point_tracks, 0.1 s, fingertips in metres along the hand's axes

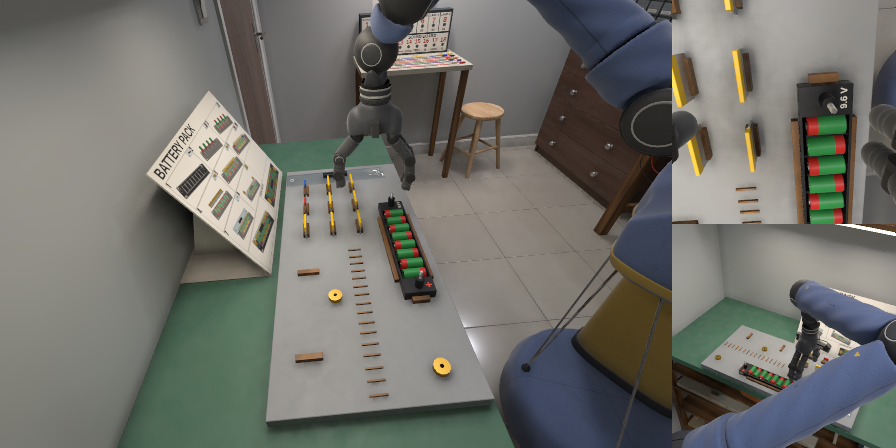R 86 -103 724, 6 77 64, 100 0 -9, 125, tips 0 -75 177, 15 72 178, -15 71 178. Base. Camera 1332, -5 -77 -64
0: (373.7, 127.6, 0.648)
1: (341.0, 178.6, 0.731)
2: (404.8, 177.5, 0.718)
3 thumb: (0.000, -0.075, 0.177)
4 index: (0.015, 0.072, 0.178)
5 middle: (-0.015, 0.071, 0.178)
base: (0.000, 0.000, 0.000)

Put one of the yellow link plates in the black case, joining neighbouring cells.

0: (370.2, 128.5, 0.653)
1: (341.6, 179.3, 0.735)
2: (398.6, 177.6, 0.725)
3 thumb: (0.000, -0.070, 0.177)
4 index: (0.015, 0.061, 0.178)
5 middle: (-0.015, 0.060, 0.178)
